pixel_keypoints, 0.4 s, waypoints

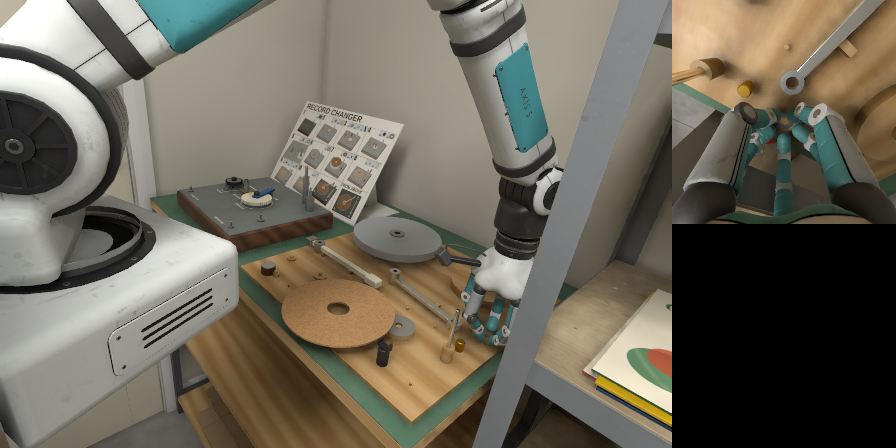R 255 176 648, -8 91 41, 93 -8 37, 22, tips 0 -19 147, 18 -6 147, 11 15 147, -11 16 146, -18 -6 146. Base. Camera 436, 8 -91 -41

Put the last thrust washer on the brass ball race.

R668571506639668504661660507t500500499i500500499m500500500r500500499l499500500 B500500500
